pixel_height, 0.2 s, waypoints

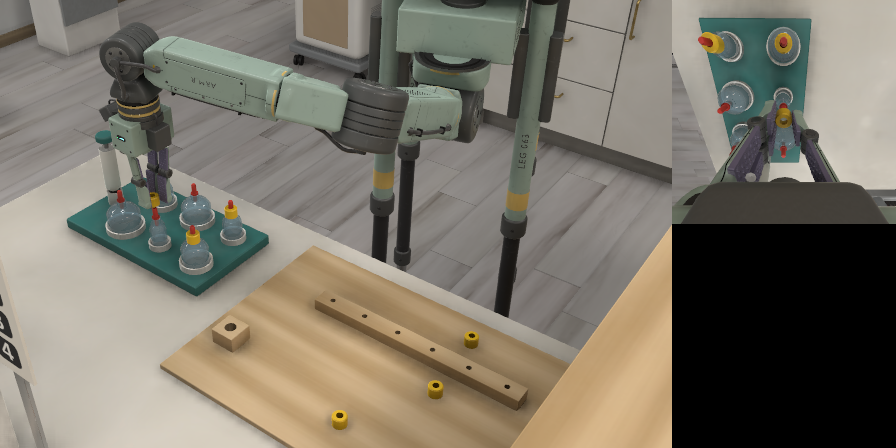R -297 753 1142, 0 100 0, -60 0 -80, 19. Camera 883, 0 58 81, 100 0 0

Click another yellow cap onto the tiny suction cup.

R151193128500500500481
